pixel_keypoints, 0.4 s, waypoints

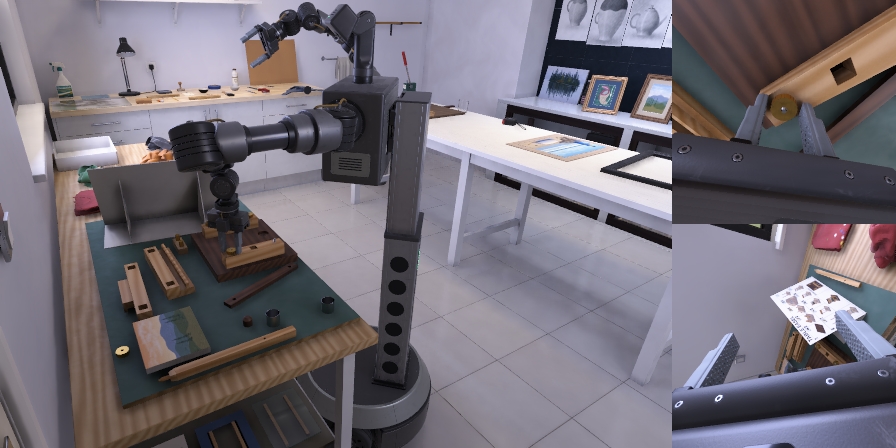R -335 -656 1691, -74 64 -20, 14 44 89, 110. L -314 74 1321, -2 90 44, 97 12 -22, 37. Base. Camera 736, 1 -90 -43

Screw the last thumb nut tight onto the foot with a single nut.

R436218500 L392478498405534497385530499 B500500500
